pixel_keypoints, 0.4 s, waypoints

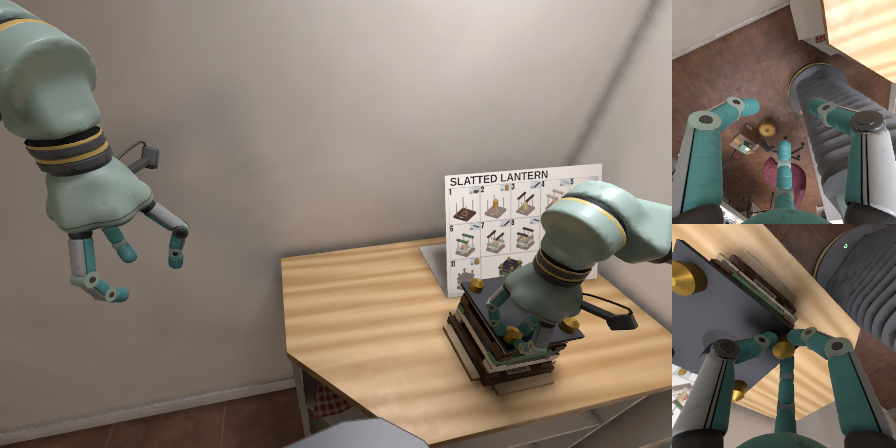R 301 184 494, -1 79 61, -93 22 -29, 18, tips 0 -17 146, 16 4 146, -13 12 146. L -257 57 386, 0 79 61, 93 -22 29, 63, tips 0 40 147, 35 -20 147, -35 -20 147. Base. Camera 597, 0 -79 -61

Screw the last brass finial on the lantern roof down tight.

R709551428686623447666641433t500493500i505504500m494503500 L260445498341551500266577497t500501500i500500500m500500500 B500500500
